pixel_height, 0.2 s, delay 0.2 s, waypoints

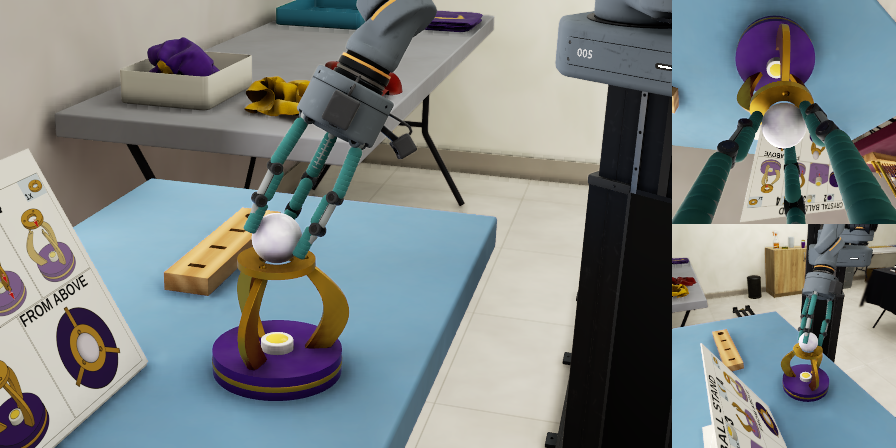R -59 433 1168, -45 87 -20, 75 25 -61, 58. Camera 614, 1 34 94, 100 -2 0

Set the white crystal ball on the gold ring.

R279234178500500500490
